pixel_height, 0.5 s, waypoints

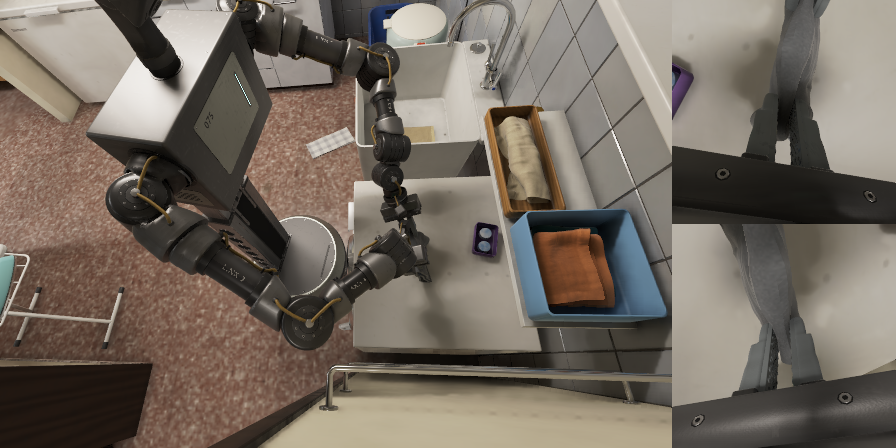R 130 926 255, 39 92 2, 92 -39 5, 12. L 125 923 358, 35 75 -56, -92 39 -5, 12. Base. Camera 1042, -11 91 40, 99 12 0

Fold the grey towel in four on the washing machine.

R403265114500500499497 L399233117501500499498
